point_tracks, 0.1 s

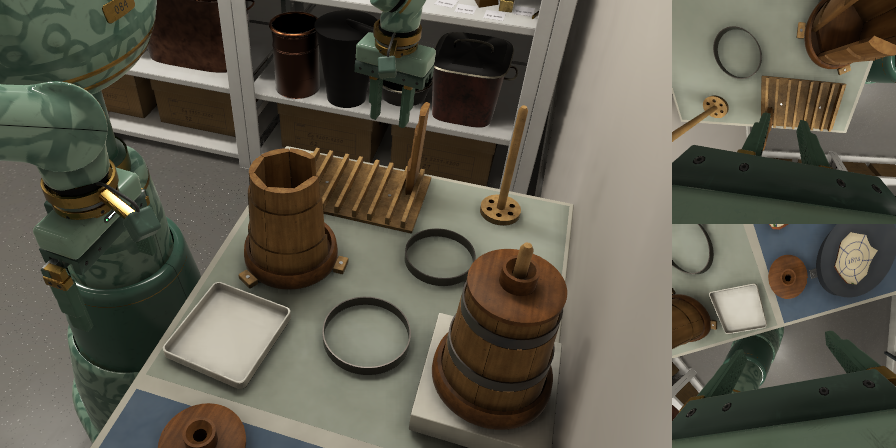R -248 63 724, 0 72 69, -38 64 -67, 110. L 86 -176 1037, -2 72 69, -90 -32 31, 38. Base. Camera 796, 0 -72 -69
0: (85.9, 198.5, 0.641)
1: (147.2, 240.9, 0.768)
2: (76.6, 321.9, 0.680)
10: (395.1, 45.2, 0.953)
11: (372.2, 108.5, 1.046)
12: (405.8, 118.2, 1.028)
base: (0.000, 0.000, 0.000)

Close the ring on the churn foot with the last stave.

0: (85.9, 198.5, 0.641)
1: (147.2, 240.8, 0.768)
2: (76.5, 321.8, 0.680)
10: (419.1, 35.6, 0.986)
11: (393.7, 98.0, 1.077)
12: (427.4, 106.2, 1.063)
